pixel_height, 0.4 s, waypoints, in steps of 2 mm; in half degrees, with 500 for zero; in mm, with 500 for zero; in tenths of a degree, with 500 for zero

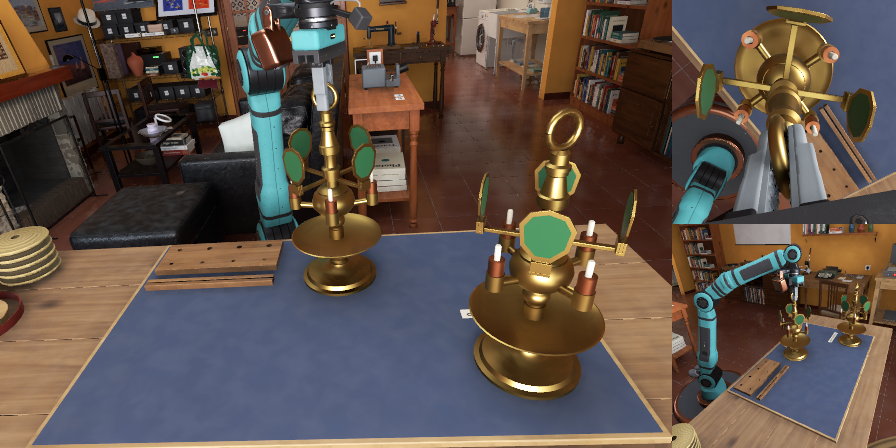R -33 178 784, 0 100 0, -40 0 -92, 9. Base. Camera 1405, -4 47 88, 100 8 0

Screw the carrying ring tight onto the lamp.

R325101613500502500540 B500500500
